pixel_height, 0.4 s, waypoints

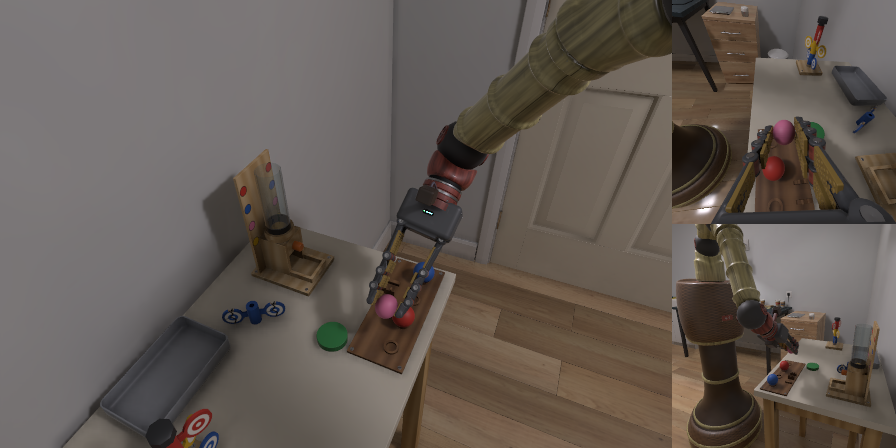R 50 569 462, -48 63 -62, -85 -14 52, 34. Camera 667, -4 66 75, 100 7 0

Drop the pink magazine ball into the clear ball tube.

R341219202494544502498
